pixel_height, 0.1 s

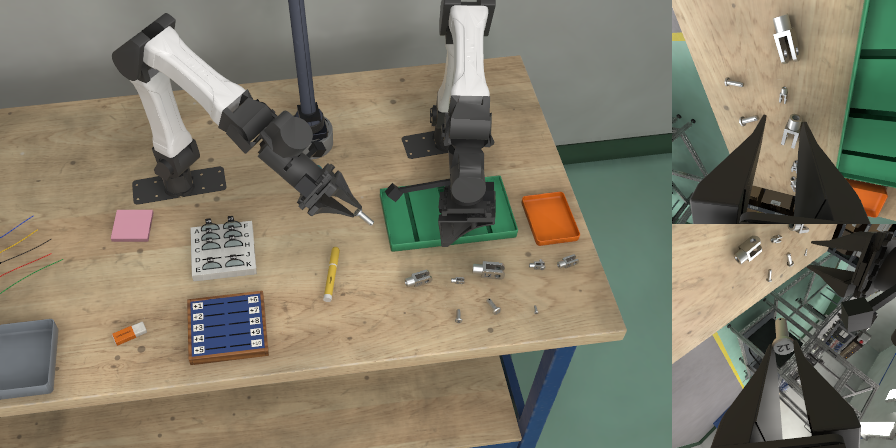R 5 1206 962, 74 52 -42, 67 -65 37, 18. L 178 1283 954, 11 96 -27, 16 26 95, 32. Camera 1394, -2 79 61, 100 2 0

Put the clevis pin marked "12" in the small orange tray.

R352207189500500500496 L437229126495502514500
